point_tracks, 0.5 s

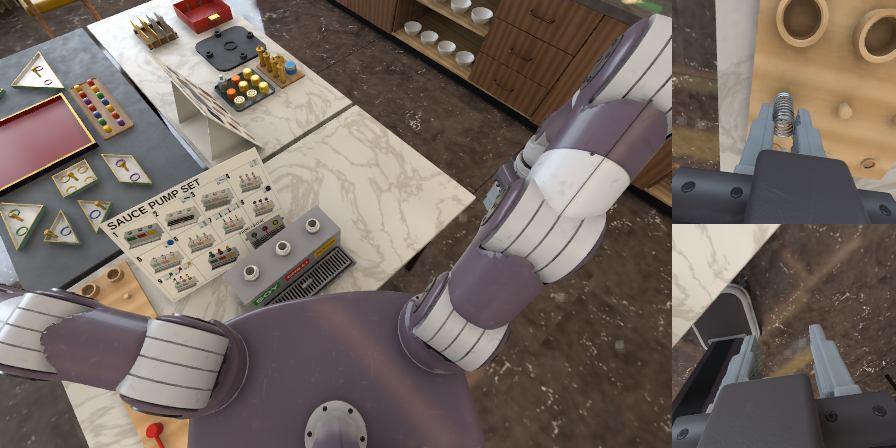R 394 -53 734, 0 47 88, 99 -14 8, 48. L -726 273 810, 0 47 88, 75 -58 31, 22. Base. Camera 1695, 0 -47 -89
0: (527.8, 169.4, 0.628)
1: (486.3, 202.8, 0.731)
2: (513.5, 199.0, 0.736)
10: (17.8, 317.8, 0.704)
11: (67.3, 321.4, 0.816)
12: (50.9, 332.3, 0.803)
base: (0.000, 0.000, 0.000)

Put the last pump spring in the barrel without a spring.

0: (528.0, 169.5, 0.628)
1: (486.4, 202.8, 0.731)
2: (513.5, 199.0, 0.737)
10: (40.2, 304.8, 0.678)
11: (87.5, 311.0, 0.789)
12: (72.5, 320.9, 0.778)
